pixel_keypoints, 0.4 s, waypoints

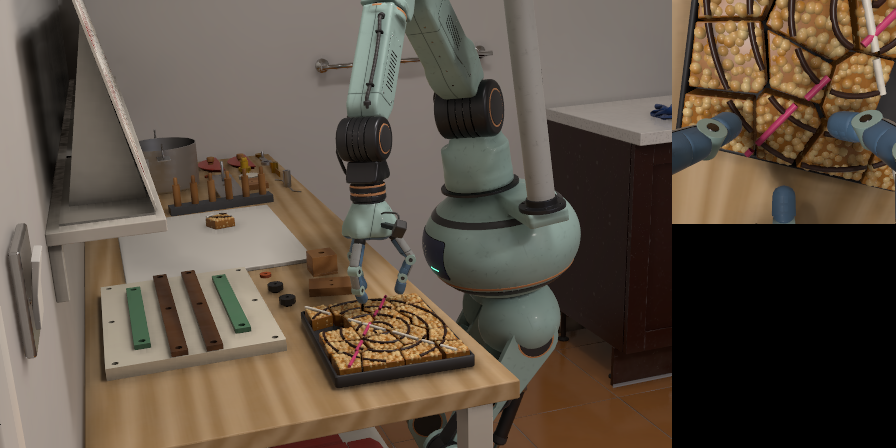R 65 107 1441, 8 98 20, -100 7 3, 66, tips 0 -41 147, 36 21 147, -35 20 146. Base. Camera 1418, -6 -96 -28

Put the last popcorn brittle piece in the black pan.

R486441580515533585468541575t500500500i500501500m500500500 B500500500
